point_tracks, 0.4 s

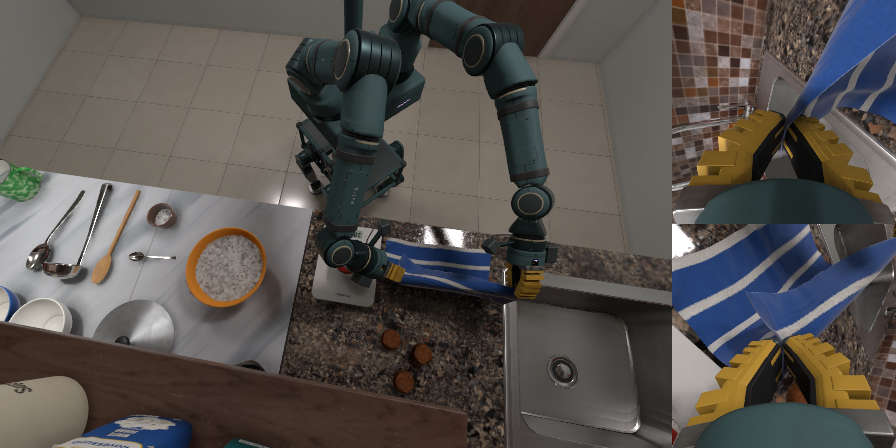R 141 116 731, 74 36 57, 54 20 -82, 0. L 404 146 657, -1 98 19, 3 -19 98, 0. Camera 840, -3 -34 -94
0: (358.9, 256.2, 0.662)
1: (390.2, 269.4, 0.739)
2: (395.9, 272.2, 0.722)
10: (526.9, 236.6, 0.634)
11: (517.0, 288.0, 0.667)
12: (522.1, 291.8, 0.647)

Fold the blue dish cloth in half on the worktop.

0: (363.9, 255.3, 0.661)
1: (385.9, 268.5, 0.754)
2: (392.8, 270.3, 0.740)
10: (523.0, 230.1, 0.649)
11: (508.0, 277.9, 0.694)
12: (511.9, 282.0, 0.675)
